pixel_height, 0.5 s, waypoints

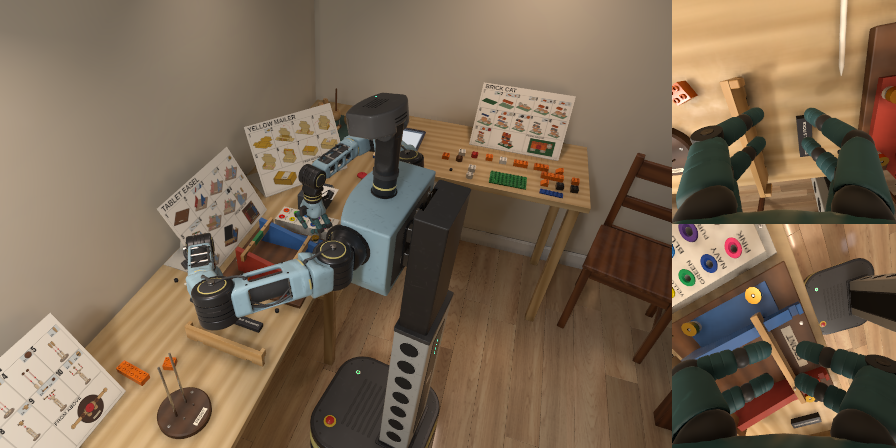R -63 1071 1267, 0 100 0, 70 0 -71, 20, tips 19 -18 109, 19 18 109, -19 18 109, -19 -18 109. L -355 1101 970, 0 100 0, 51 0 86, 41, tips 19 29 131, 19 -29 131, -19 -29 131, -19 29 131. Base. Camera 1212, 1 64 77, 100 -1 0

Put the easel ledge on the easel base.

R312229141500500500499t500500500i500500500m500500500r500500500 L211300111500500500501i500500500m500500500r500500500 B508493580
